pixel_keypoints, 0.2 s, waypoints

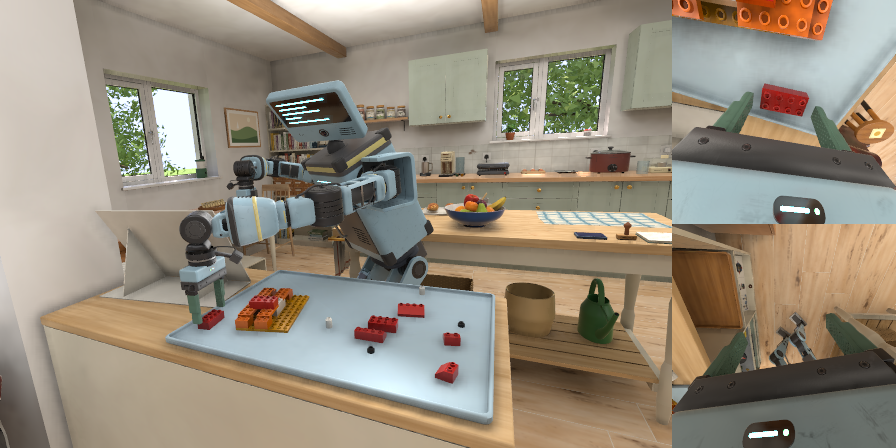R -386 -37 1547, 6 98 21, 16 -22 96, 110. L -310 210 851, 6 98 20, -28 21 -94, 82. Base. Camera 407, -5 -98 -21

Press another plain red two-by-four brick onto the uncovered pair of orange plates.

R410446500 L368564502361648503386619503 B500500500
